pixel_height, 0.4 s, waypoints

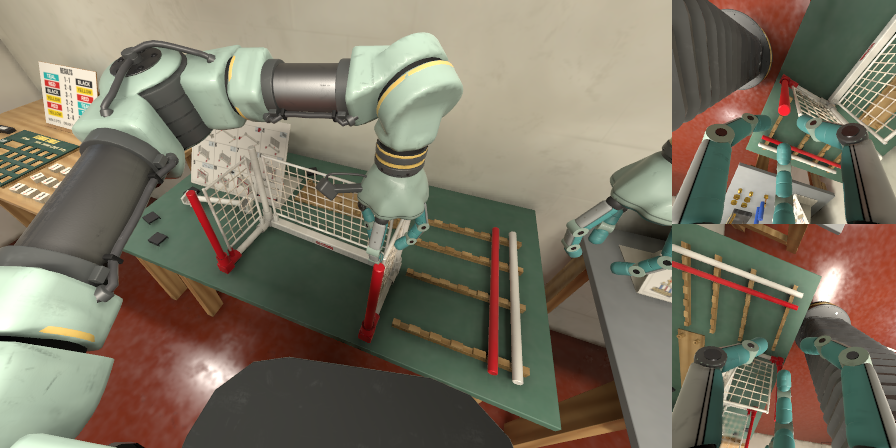R 378 316 250, -1 100 -1, -55 -1 -84, 44, tips 0 -30 146, 26 15 146, -26 15 147. L 77 345 287, 0 100 -1, -55 1 84, 35, tips 0 26 147, 22 -12 147, -22 -13 147. Base. Head 8 46. Camera 715, 0 72 69, 100 0 0

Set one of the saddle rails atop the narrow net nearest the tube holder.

R600250399500500500499i500500500m500500500 L385243370500500500501t500500499i500500500m500500500 B510517486
